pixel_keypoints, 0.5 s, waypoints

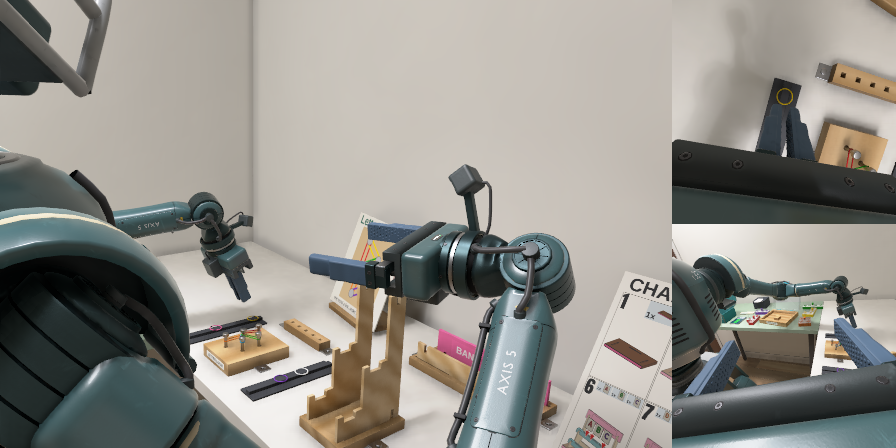R 17 26 658, -83 -10 55, 56 -28 78, 110. L -199 149 1224, 27 84 47, 66 20 -72, 8. Base. Camera 530, 3 -97 -25

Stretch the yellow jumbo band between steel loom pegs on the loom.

R612554500 L382535503408606503400598506 B500500500
